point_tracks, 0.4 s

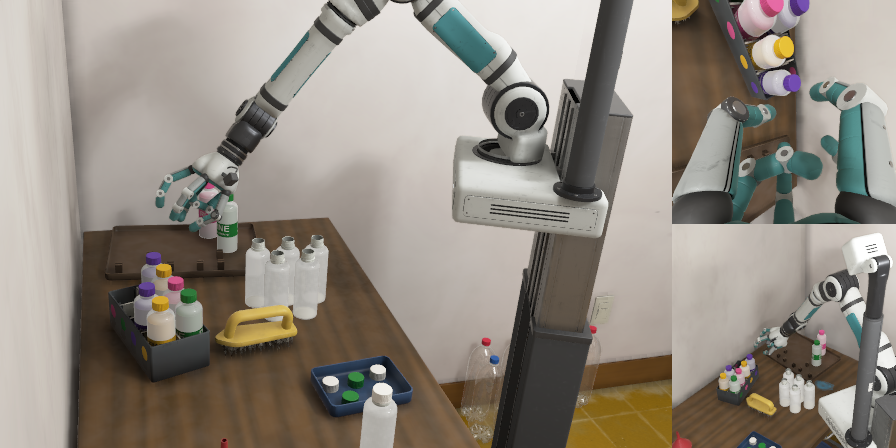R -308 -12 1554, -57 82 -4, -73 -49 47, 60, tips 0 -29 147, 55 -17 147, 34 46 146, -16 23 147, 20 6 93. Base. Camera 854, 6 -91 -41
0: (218.5, 169.4, 1.559)
1: (197.1, 226.8, 1.535)
2: (172.0, 207.7, 1.573)
3: (0.000, -0.029, 0.147)
4: (0.055, -0.017, 0.147)
5: (0.034, 0.046, 0.146)
6: (-0.016, 0.023, 0.147)
7: (0.020, 0.006, 0.093)
base: (0.000, 0.000, 0.000)

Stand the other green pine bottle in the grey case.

0: (235.0, 154.9, 1.642)
1: (211.0, 208.0, 1.622)
2: (190.9, 189.3, 1.667)
4: (0.055, -0.018, 0.147)
5: (0.033, 0.046, 0.146)
7: (0.020, 0.006, 0.092)
